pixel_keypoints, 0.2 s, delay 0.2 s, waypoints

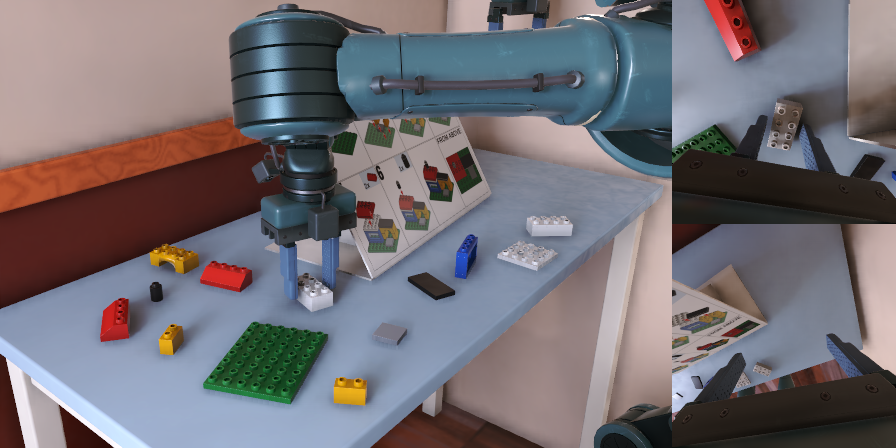R 320 -299 1189, 0 93 36, 77 -23 60, 110. L -33 76 856, 0 93 37, 85 -19 48, 45. Base. Camera 414, 0 -93 -37

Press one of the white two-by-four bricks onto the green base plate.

R685146499654254501698245500 L472459501480587489467592514 B500500500
